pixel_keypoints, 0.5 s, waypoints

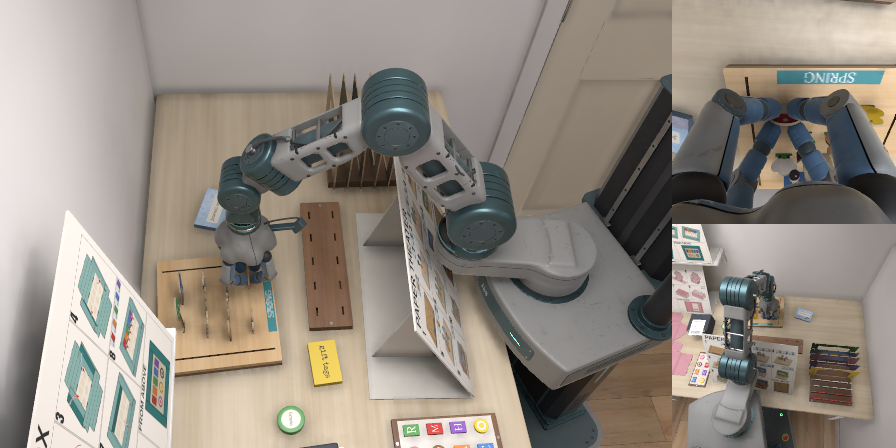R -167 90 1354, -5 59 81, -58 64 -50, 17, tips 0 -18 157, 17 0 157, 0 19 156, -18 0 157. Base. Camera 2017, 7 -59 -80

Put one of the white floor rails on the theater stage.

R410505490420549491406572489t500497501i503500500m500501501r497500500 B500500500
